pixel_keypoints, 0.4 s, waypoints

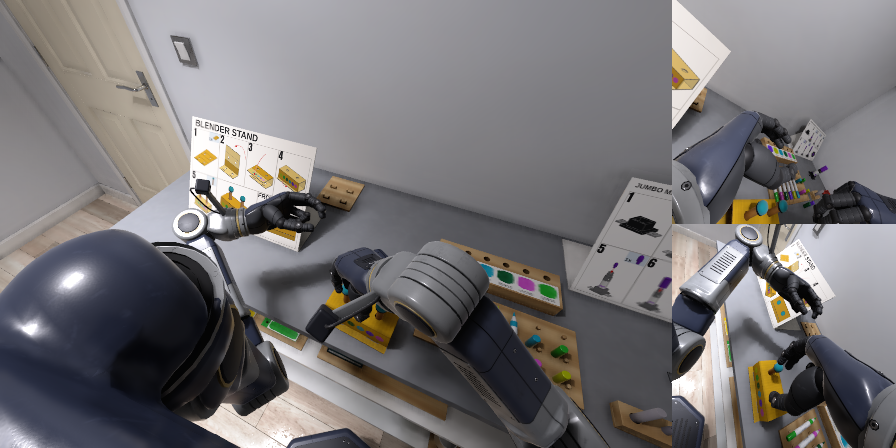R 25 127 468, -3 68 74, -41 -68 61, 43, tips 15 18 124, 24 76 125, 6 76 125, -10 40 66, -21 39 60. L -44 -10 552, 90 31 -30, -43 66 -61, 31, tips 15 -24 124, 24 -70 125, 7 -70 125, -10 -40 66, -22 -39 59. Base. Head 36 47. Camera 653, 0 -68 -73

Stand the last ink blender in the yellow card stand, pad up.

done
